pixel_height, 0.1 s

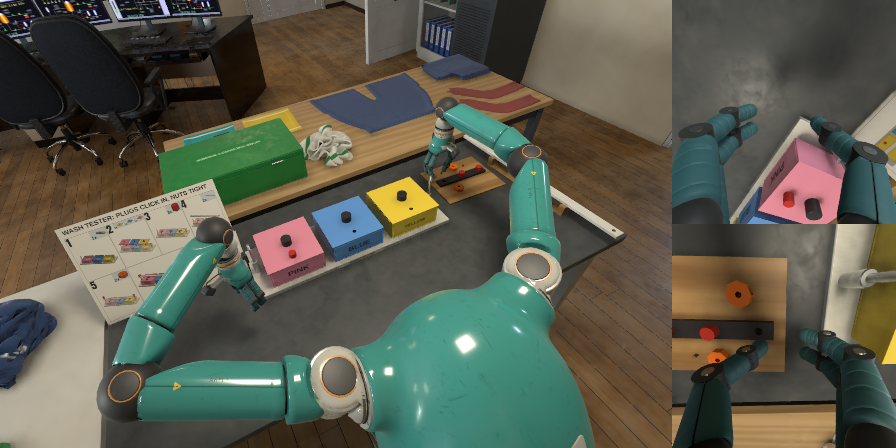R 299 762 985, 1 100 0, -90 1 -44, 34, tips 0 -26 145, 12 25 147, -12 25 146. L -292 725 476, 1 100 0, -77 0 63, 59, tips 0 38 146, 12 -37 147, -12 -38 147. Base. Camera 850, -6 71 70, 100 9 0

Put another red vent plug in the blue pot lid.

R438170087500500500500t500500500i500500500m500500500 L246295125500500500501t500500500i500500500m500500500 B501481500
